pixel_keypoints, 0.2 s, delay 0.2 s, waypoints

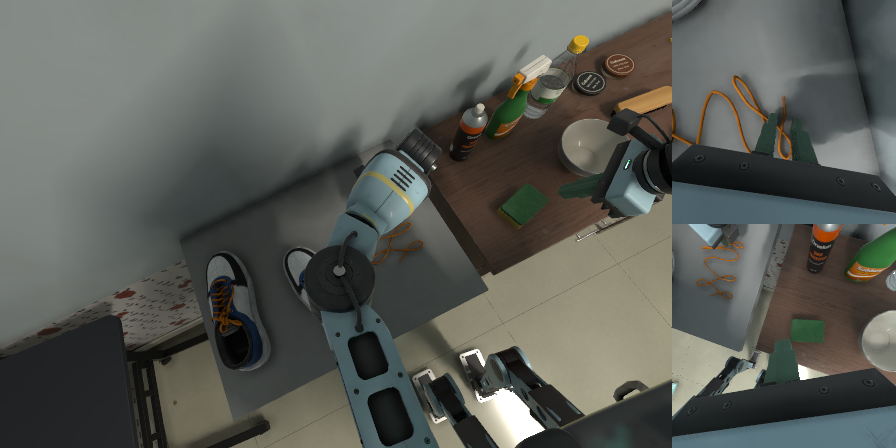R 405 -57 553, -22 11 97, 55 -80 22, 0. L 83 -68 790, -33 32 89, -1 -94 34, 20. Base. Camera 744, -11 -33 -94

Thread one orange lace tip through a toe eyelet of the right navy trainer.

R810422501728456501733443501 L556426505532448505533469505 B500500500
